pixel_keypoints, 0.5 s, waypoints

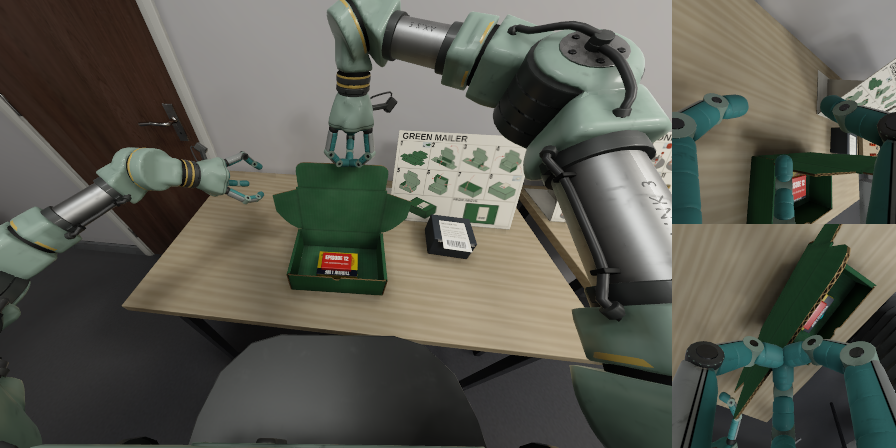R 30 -136 512, 0 69 72, -7 72 -69, 0, tips 0 -8 133, 7 2 134, -6 3 134. L -230 -119 626, 59 -5 80, 37 -87 -33, 70, tips 0 43 145, 37 -21 146, -37 -22 145. Base. Head 1 45. Camera 1375, 0 -70 -71

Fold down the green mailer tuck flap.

R513378405511440453511451459t500502499i494498497m506498497 L373428498421410496413459500t500500500i500500500m500500500 B500500500 E500500
